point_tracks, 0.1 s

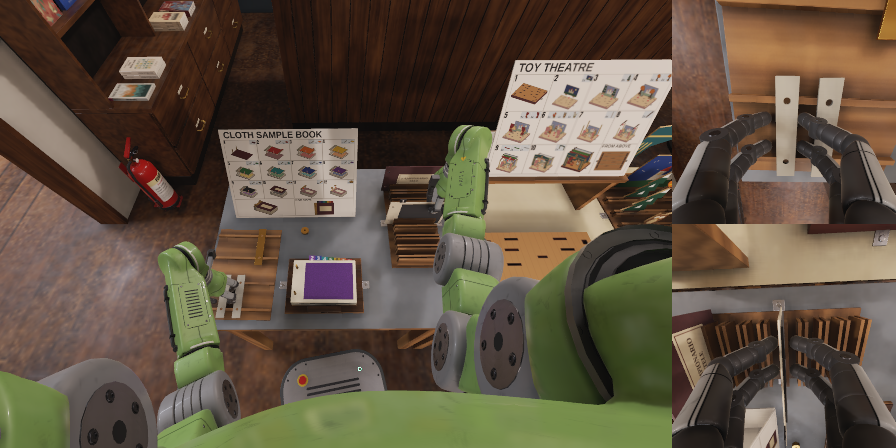R 310 -60 869, 0 50 86, -1 86 -50, 12, tips 19 -14 146, 18 14 146, -18 14 146, -18 -14 146. L -340 212 839, 1 50 87, 100 0 0, 28, tips 18 22 147, 18 -22 147, -18 -22 147, -18 23 147. Base. Head -10 60. Camera 1651, 0 -50 -87
0: (448.9, 179.0, 0.765)
1: (434.3, 199.5, 0.877)
2: (436.1, 208.1, 0.861)
3: (0.019, -0.014, 0.146)
4: (0.018, 0.014, 0.146)
5: (-0.018, 0.014, 0.146)
6: (-0.018, -0.014, 0.146)
10: (205.1, 280.9, 0.735)
11: (229.4, 293.7, 0.839)
12: (213.3, 293.8, 0.839)
13: (0.018, 0.022, 0.147)
14: (0.018, -0.022, 0.147)
15: (-0.018, -0.022, 0.147)
16: (-0.018, 0.023, 0.147)
base: (0.000, 0.000, 0.000)
head: (-0.175, 1.046)

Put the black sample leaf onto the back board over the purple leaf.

0: (448.9, 179.0, 0.765)
1: (434.5, 200.5, 0.874)
2: (435.9, 207.0, 0.862)
3: (0.019, -0.010, 0.146)
4: (0.018, 0.010, 0.146)
5: (-0.018, 0.009, 0.146)
6: (-0.018, -0.010, 0.146)
10: (204.9, 280.9, 0.736)
11: (227.4, 293.8, 0.839)
12: (214.9, 293.8, 0.840)
13: (0.018, 0.016, 0.147)
14: (0.018, -0.017, 0.147)
15: (-0.018, -0.017, 0.147)
16: (-0.018, 0.017, 0.147)
